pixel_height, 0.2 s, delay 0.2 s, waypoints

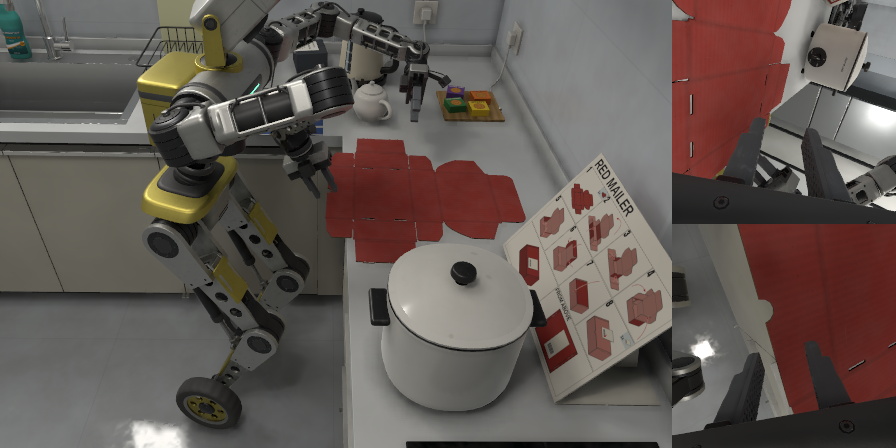R -8 863 1160, 46 89 -2, 89 -46 -3, 38. L 228 742 1349, -8 37 -92, -2 -93 -37, 34. Base. Camera 896, 1 64 77, 100 -2 0

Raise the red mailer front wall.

R330197007500500477500 L415111154500499500500 B500500500
